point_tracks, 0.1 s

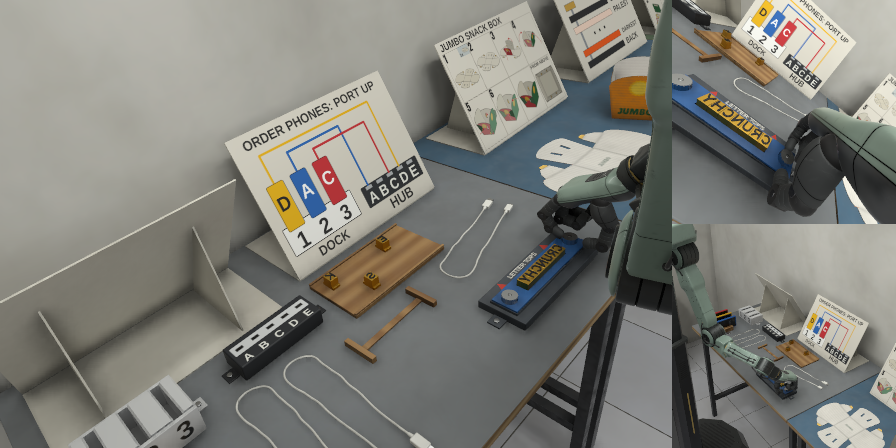R 443 34 974, 12 81 58, -69 -35 63, 18, tips 23 32 128, 24 86 131, 8 52 89, -14 49 80. Base. Camera 660, -14 -82 -56
0: (584.0, 186.7, 0.905)
1: (583.9, 245.5, 0.962)
2: (563.7, 237.6, 0.986)
3: (0.023, 0.032, 0.128)
4: (0.024, 0.086, 0.131)
5: (0.008, 0.052, 0.089)
6: (-0.014, 0.049, 0.080)
base: (0.000, 0.000, 0.000)

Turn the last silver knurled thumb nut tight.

0: (583.8, 180.0, 0.921)
1: (583.4, 237.9, 0.979)
2: (564.8, 230.7, 1.002)
4: (0.023, 0.081, 0.130)
base: (0.000, 0.000, -0.002)
